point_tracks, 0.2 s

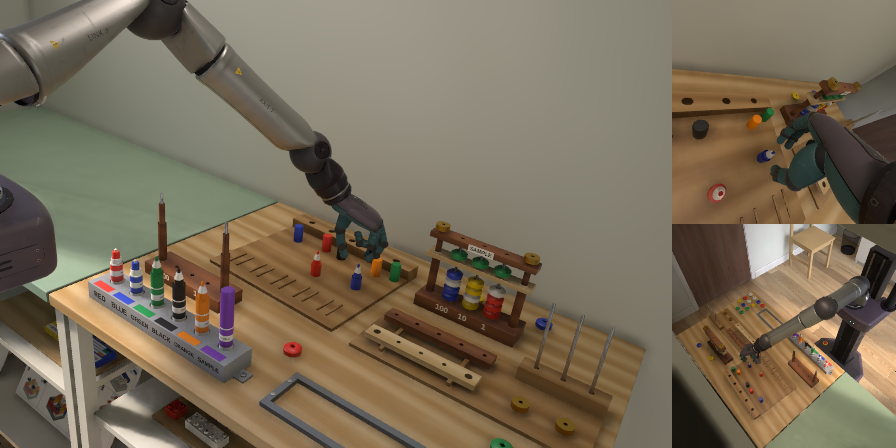R 41 58 1134, -11 90 42, 99 7 13, 33, tips 15 23 124, 24 71 126, 6 71 125, -10 40 66, -21 39 59. Base. Camera 616, 11 -90 -42
0: (363.8, 196.8, 1.084)
1: (342.6, 251.2, 1.131)
2: (368.7, 252.8, 1.138)
3: (0.015, 0.023, 0.124)
4: (0.024, 0.071, 0.126)
5: (0.006, 0.071, 0.125)
6: (-0.010, 0.040, 0.066)
7: (-0.021, 0.039, 0.059)
base: (0.000, 0.000, 0.000)

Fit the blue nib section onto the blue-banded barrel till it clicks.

0: (366.6, 200.7, 1.091)
1: (345.6, 254.7, 1.138)
2: (371.6, 256.1, 1.145)
7: (-0.021, 0.039, 0.060)
